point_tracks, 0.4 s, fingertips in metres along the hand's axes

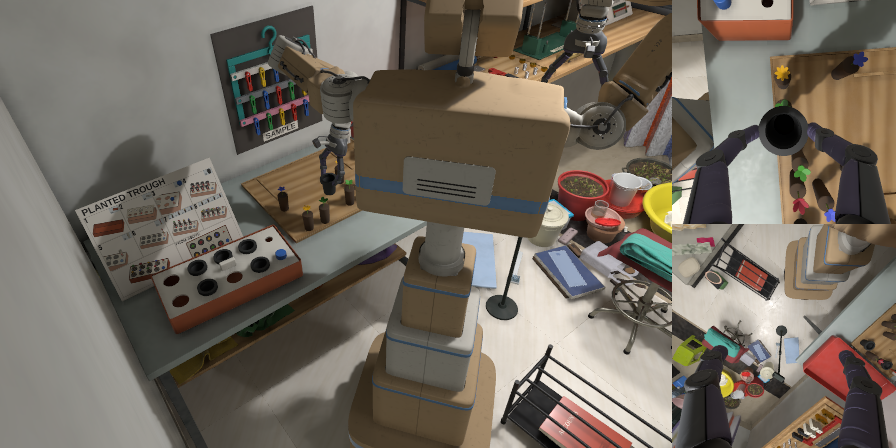R 603 -347 1252, 5 75 66, -95 -17 27, 126, tips 0 -74 146, 0 74 147. L -22 -153 1600, -21 83 52, -54 -54 64, 51, tips 0 33 146, 0 -34 146. Base. Camera 1127, -5 -75 -66
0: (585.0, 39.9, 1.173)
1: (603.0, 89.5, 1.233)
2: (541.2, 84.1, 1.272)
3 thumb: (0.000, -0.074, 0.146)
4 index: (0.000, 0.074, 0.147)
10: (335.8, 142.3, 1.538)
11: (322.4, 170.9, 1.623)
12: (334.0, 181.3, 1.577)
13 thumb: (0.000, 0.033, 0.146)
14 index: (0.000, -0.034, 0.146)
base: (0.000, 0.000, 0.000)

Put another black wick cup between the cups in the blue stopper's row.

0: (584.6, 39.8, 1.173)
1: (602.6, 89.5, 1.233)
2: (540.9, 84.1, 1.272)
10: (309.0, 155.3, 1.498)
11: (297.9, 187.3, 1.569)
12: (310.3, 194.2, 1.539)
13 thumb: (0.000, 0.020, 0.143)
14 index: (0.000, -0.014, 0.142)
